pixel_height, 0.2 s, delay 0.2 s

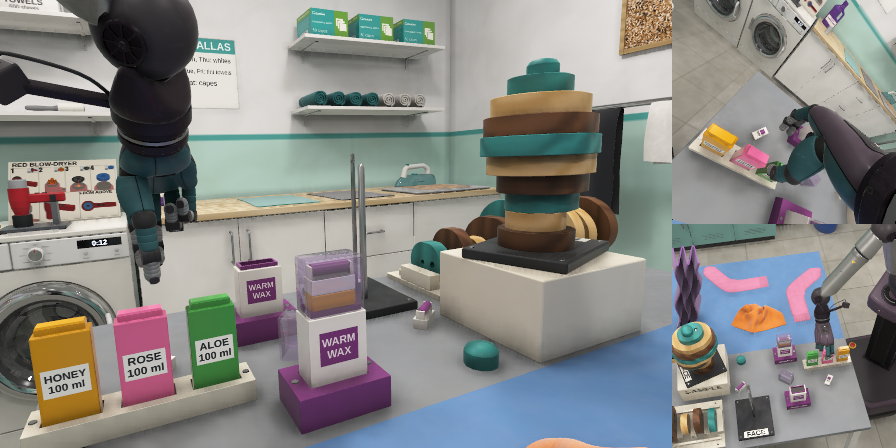R -201 103 443, 1 100 1, -43 -1 90, 59, tips 15 10 124, 23 83 126, 7 83 125, -10 40 65, -21 39 59. Camera 270, -1 16 99, 100 4 0

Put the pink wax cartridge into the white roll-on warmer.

R134281150499500501501t500500500i500500500m500500500r500500501l500500500
